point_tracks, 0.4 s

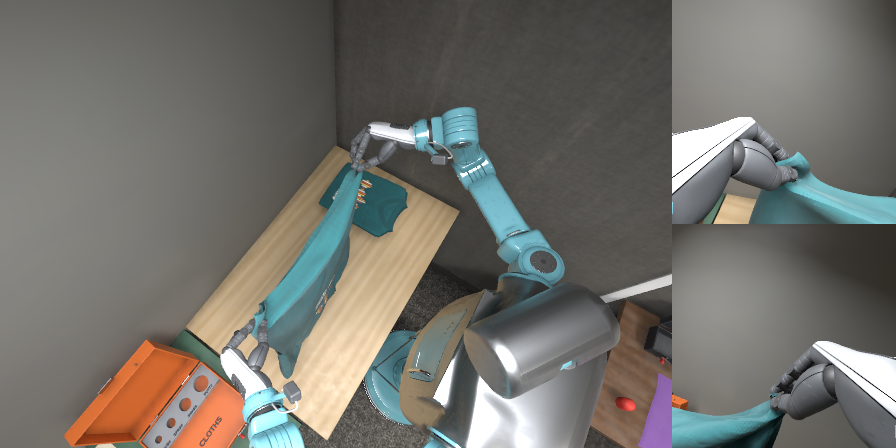R 48 -135 742, -61 60 52, -75 -66 -11, 0, tips 13 35 125, 21 47 125, 2 52 125. L -152 196 650, 18 -56 81, 97 24 -5, 0, tips 16 -40 125, 22 -51 126, 4 -45 125. Base. Camera 1385, -2 -42 -91
0: (393.9, 121.8, 0.680)
1: (359.6, 165.5, 0.744)
2: (353.0, 159.5, 0.741)
3: (0.013, 0.035, 0.125)
4: (0.021, 0.047, 0.125)
5: (0.002, 0.052, 0.125)
10: (230.8, 381.2, 0.552)
11: (262.2, 324.6, 0.649)
12: (252.4, 322.0, 0.650)
13: (0.016, -0.040, 0.125)
14: (0.022, -0.051, 0.126)
15: (0.004, -0.045, 0.125)
base: (0.000, 0.000, 0.000)

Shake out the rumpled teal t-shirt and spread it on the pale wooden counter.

0: (396.7, 125.4, 0.711)
1: (362.5, 168.0, 0.766)
2: (356.7, 161.7, 0.769)
3: (0.021, 0.079, 0.100)
4: (0.018, 0.021, 0.109)
5: (0.005, 0.037, 0.117)
10: (228.5, 374.2, 0.520)
11: (256.6, 323.4, 0.630)
12: (246.4, 320.5, 0.629)
13: (0.021, -0.082, 0.099)
14: (0.018, -0.022, 0.109)
15: (0.005, -0.033, 0.117)
